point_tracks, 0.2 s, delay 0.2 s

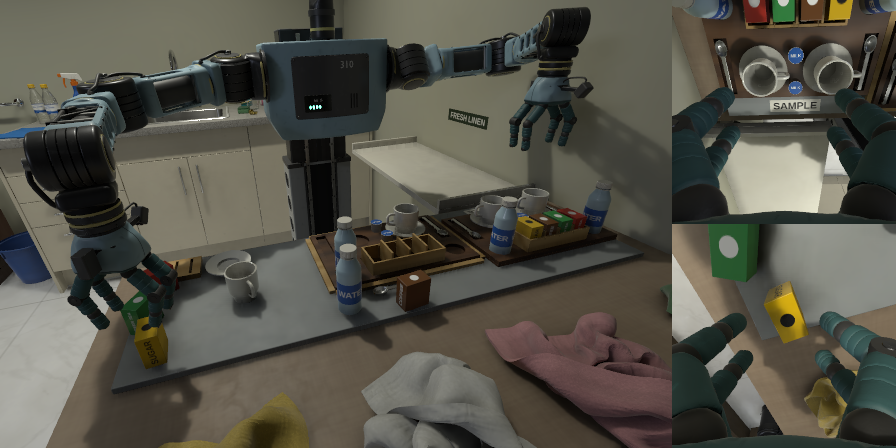R -285 122 480, 4 89 45, 100 -4 -2, 57, tips 18 -37 131, 19 36 131, -19 36 131, -19 -36 131. L 456 -188 762, 4 89 45, -97 15 -21, 79, tips 19 48 131, 19 -47 132, -19 -48 131, -19 48 131. Base. Camera 420, -4 -89 -45
0: (104.2, 235.2, 0.426)
1: (107.0, 310.2, 0.481)
2: (160.9, 308.2, 0.479)
3: (0.018, -0.037, 0.131)
4: (0.019, 0.036, 0.131)
5: (-0.019, 0.036, 0.131)
6: (-0.019, -0.036, 0.131)
10: (550.2, 82.1, 0.708)
11: (518.4, 141.8, 0.752)
12: (555.5, 137.3, 0.772)
13: (0.019, 0.048, 0.131)
14: (0.019, -0.047, 0.132)
15: (-0.019, -0.048, 0.131)
16: (-0.019, 0.048, 0.131)
base: (0.000, 0.000, 0.000)

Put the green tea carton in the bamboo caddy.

0: (96.9, 221.3, 0.448)
1: (116.5, 282.3, 0.528)
2: (136.9, 305.2, 0.477)
3: (0.018, -0.040, 0.131)
4: (0.019, 0.040, 0.131)
5: (-0.019, 0.040, 0.131)
6: (-0.019, -0.040, 0.131)
10: (550.2, 82.1, 0.708)
11: (518.4, 141.9, 0.752)
12: (555.5, 137.4, 0.772)
13: (0.019, 0.048, 0.132)
14: (0.019, -0.047, 0.131)
